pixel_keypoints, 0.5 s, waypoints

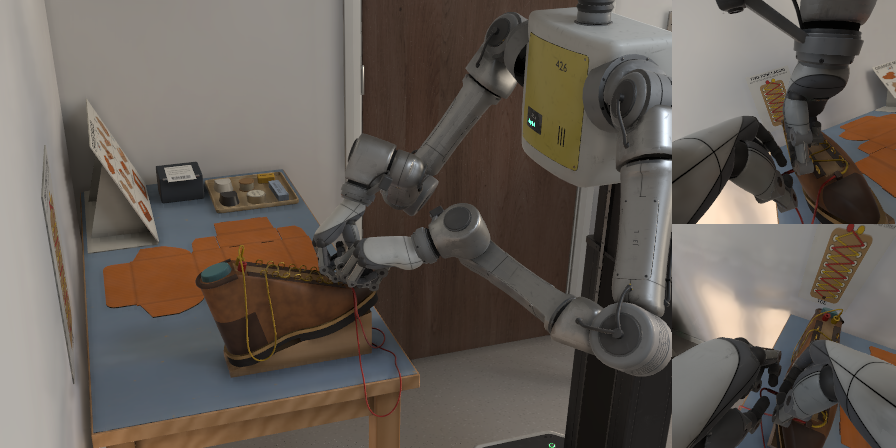R 23 104 1600, 28 95 14, -94 30 -15, 0, tips 19 44 123, 19 58 123, 7 47 73, -11 44 65. L 30 110 1581, -46 68 57, 88 27 40, 4, tips 17 -36 122, 19 -65 123, 7 -47 80, -11 -43 71. Base. Camera 935, -2 -91 -41

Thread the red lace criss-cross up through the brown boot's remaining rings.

R493490500t499504499i501497499m499500500r500500500 L546525502520592502508587502t500500500i500500500m500500500r500501500
